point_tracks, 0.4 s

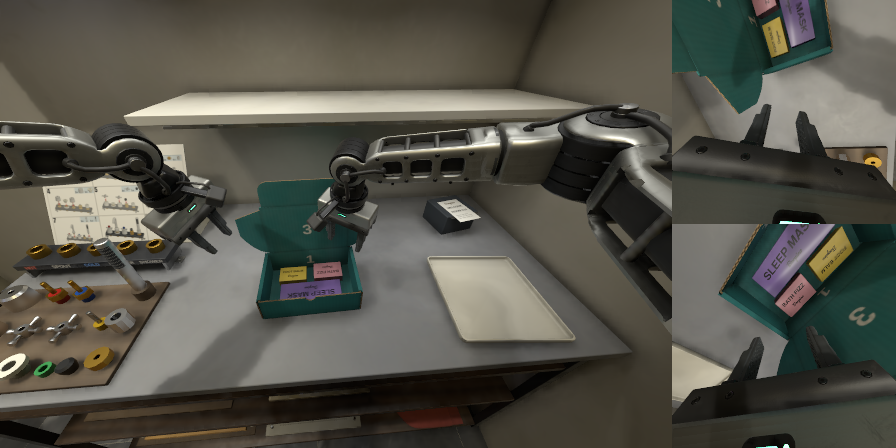R 21 37 519, -2 65 76, -88 -37 30, 60. L -241 31 457, 14 59 80, -40 77 -50, 36. Base. Head -8 38. Camera 1292, 0 -79 -62
0: (347.1, 201.2, 0.428)
1: (359.8, 245.9, 0.507)
2: (328.9, 232.3, 0.531)
10: (175.3, 198.2, 0.361)
11: (207.2, 249.5, 0.443)
12: (225.6, 227.4, 0.471)
base: (0.000, 0.000, 0.000)
head: (-0.140, 0.664)

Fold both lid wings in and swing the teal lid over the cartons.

0: (368.5, 183.4, 0.403)
1: (370.2, 238.5, 0.470)
2: (351.4, 219.5, 0.507)
10: (193.6, 173.0, 0.365)
11: (219.5, 234.3, 0.432)
12: (228.8, 214.1, 0.471)
